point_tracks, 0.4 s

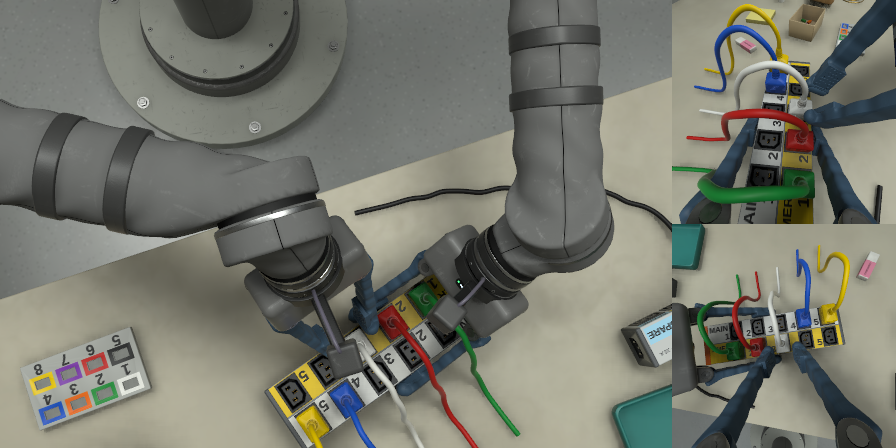R 11 107 764, 24 46 85, -82 57 -8, 28. L 57 130 814, -55 55 63, -55 -81 22, 76. Camera 854, 0 -13 -99
0: (313.7, 281.4, 0.661)
1: (364.7, 315.3, 0.765)
2: (326.2, 342.6, 0.762)
10: (461.3, 289.3, 0.738)
11: (363.2, 307.1, 0.824)
12: (413.6, 382.6, 0.803)

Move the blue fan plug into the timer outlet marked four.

0: (275.1, 304.3, 0.655)
1: (331.6, 335.0, 0.759)
2: (292.6, 362.6, 0.756)
10: (456.6, 285.2, 0.753)
11: (364.6, 307.9, 0.840)
12: (409.8, 374.8, 0.818)
